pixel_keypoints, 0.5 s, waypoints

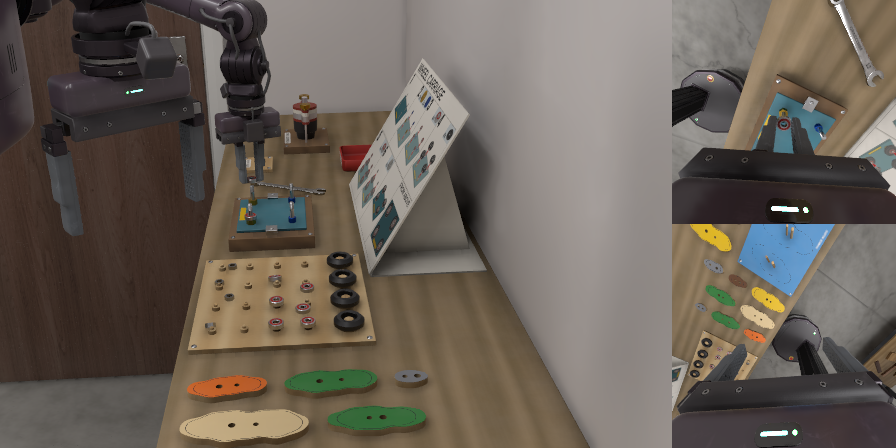R -182 -20 712, 2 92 39, -77 26 -59, 110. L -159 -92 1469, 2 92 40, 92 -18 36, 21. Base. Camera 571, -2 -92 -39

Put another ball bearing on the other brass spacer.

R284271500362441500232494500 L411345503424434502407439504 B500500500
